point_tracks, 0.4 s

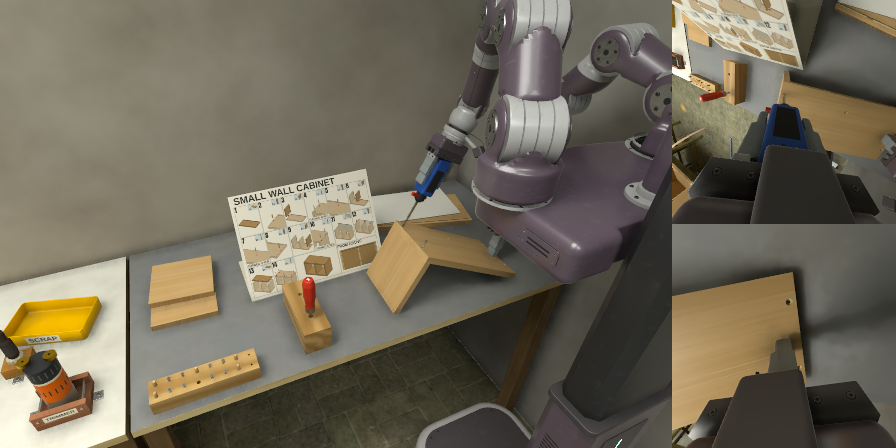R 486 84 1298, -21 85 48, 91 -2 42, 0. L 250 -116 1130, -42 83 37, 82 16 55, 46. Base. Camera 1659, -2 -82 -57
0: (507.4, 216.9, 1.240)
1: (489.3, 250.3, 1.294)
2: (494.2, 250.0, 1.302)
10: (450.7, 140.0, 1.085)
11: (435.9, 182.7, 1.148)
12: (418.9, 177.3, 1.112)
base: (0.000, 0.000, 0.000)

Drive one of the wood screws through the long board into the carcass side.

0: (507.1, 218.0, 1.241)
1: (489.4, 251.4, 1.295)
2: (494.2, 251.1, 1.303)
10: (447.8, 144.8, 1.089)
11: (432.4, 186.8, 1.150)
12: (417.5, 182.3, 1.120)
